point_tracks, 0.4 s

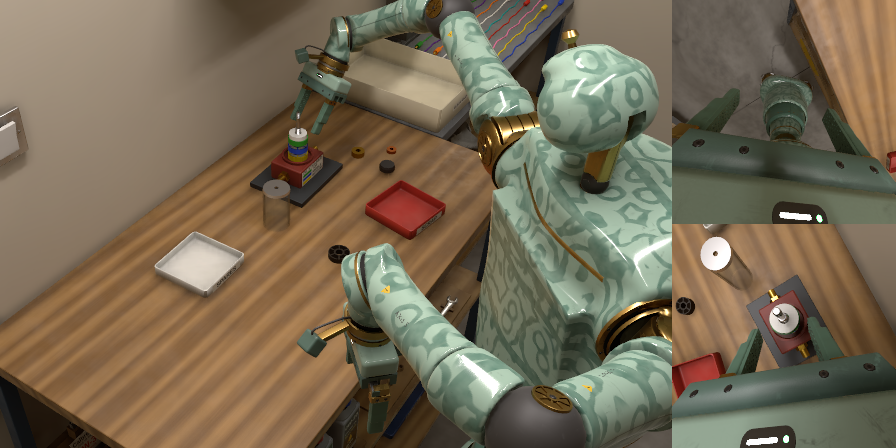R -66 -225 1770, -43 86 28, -66 -50 55, 60. L 39 226 1102, -4 76 64, -22 -64 74, 110. Base. Camera 1118, 4 -76 -64
0: (328.4, 71.2, 1.737)
1: (317.2, 128.8, 1.748)
2: (293.8, 113.1, 1.792)
10: (369.4, 328.6, 1.024)
11: (352.1, 352.0, 1.150)
12: (375.4, 426.8, 1.054)
base: (0.000, 0.000, 0.000)

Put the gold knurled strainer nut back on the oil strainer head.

0: (342.3, 77.0, 1.783)
1: (346.5, 133.3, 1.818)
2: (316.9, 121.8, 1.848)
